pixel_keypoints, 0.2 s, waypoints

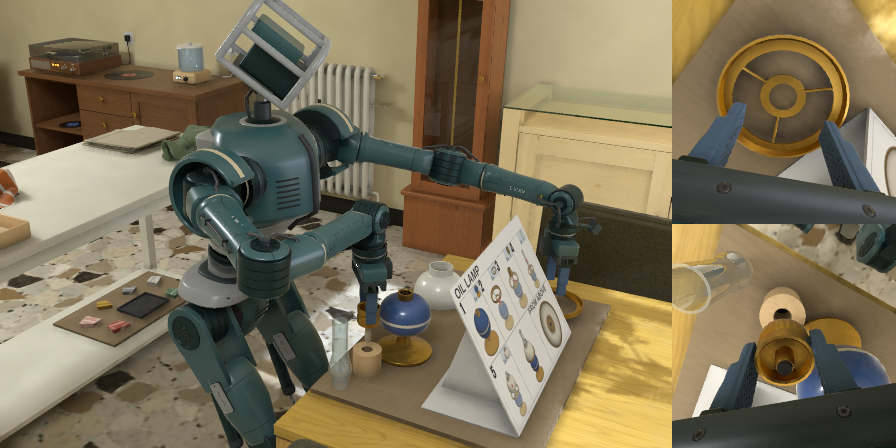R 65 177 1524, 0 92 39, -18 -39 90, 46. L 519 138 1776, 0 92 38, 4 38 -92, 68. Base. Camera 894, 0 -92 -38

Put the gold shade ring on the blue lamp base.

R532549500534639502527618498 L721525504721608504709582504
